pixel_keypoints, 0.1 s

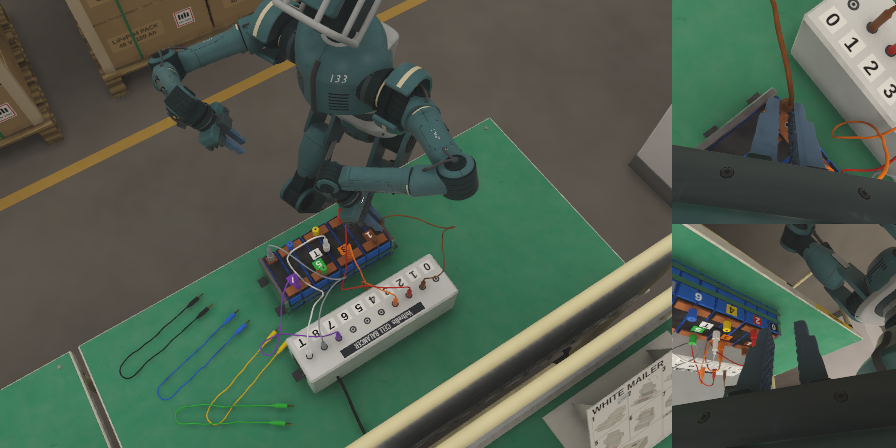R -250 -206 1628, 56 40 72, 4 -89 46, 20. L 109 -1 1612, 58 53 62, -32 85 -42, 10. Base. Camera 1617, -4 -46 -88

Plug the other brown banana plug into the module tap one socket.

R371345500 L510467502534509504537499501 B500500500
